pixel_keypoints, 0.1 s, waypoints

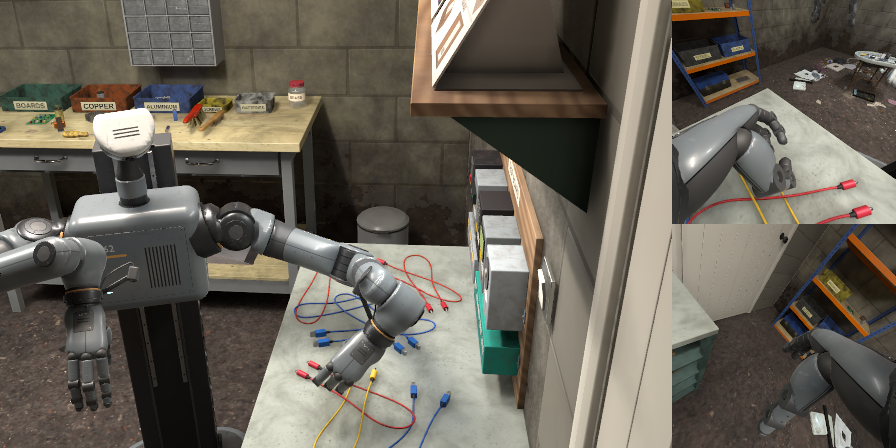R -417 279 1257, 3 89 45, 19 43 -88, 96, tips 17 -13 122, 29 106 123, 6 107 125, -18 107 121. L -14 307 1422, -38 54 75, 54 -53 66, 10, tips 18 -28 108, 26 -65 109, 6 -44 75, -13 -40 67. Base. Camera 1002, -3 -89 -45

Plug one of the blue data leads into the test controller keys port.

R256647500271701500265762500 L515705499498725504488739505t500500500i500500500m500500501r500500500
